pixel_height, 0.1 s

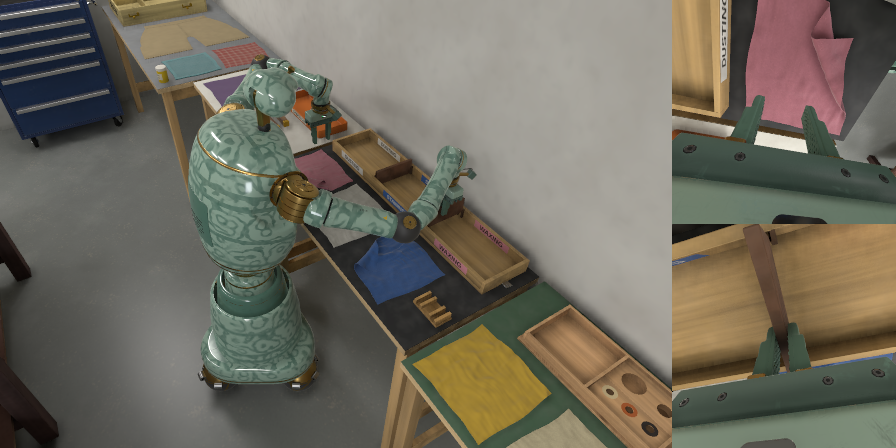R 368 1075 1231, 1 100 0, 51 -1 -86, 11. L -50 1003 1557, 0 100 0, -86 0 -52, 46. Base. Camera 1155, 0 68 73, 100 -1 0

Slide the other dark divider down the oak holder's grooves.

R441212067499500501489 L320137153500500500500 B500500500
